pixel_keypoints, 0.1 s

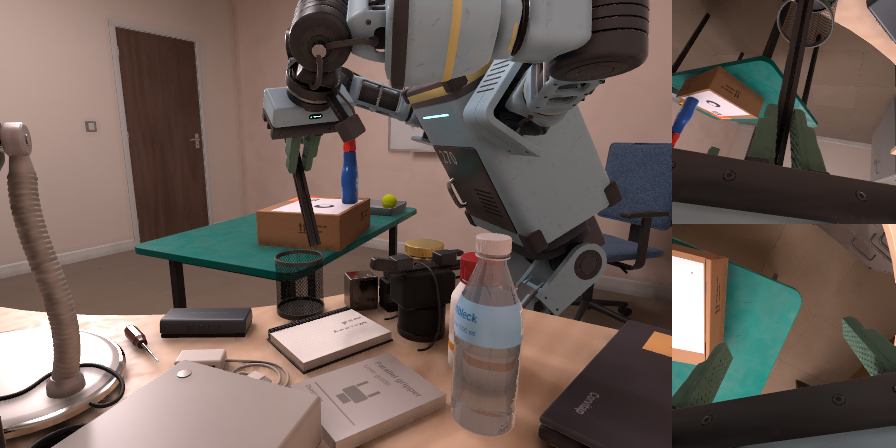R -69 -199 960, 1 98 21, 12 21 -97, 110. L -56 -94 624, -20 60 78, -91 19 -38, 14. Camera 292, -1 -98 -21

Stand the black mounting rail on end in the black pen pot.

R468292500 L476317501456403519469402509
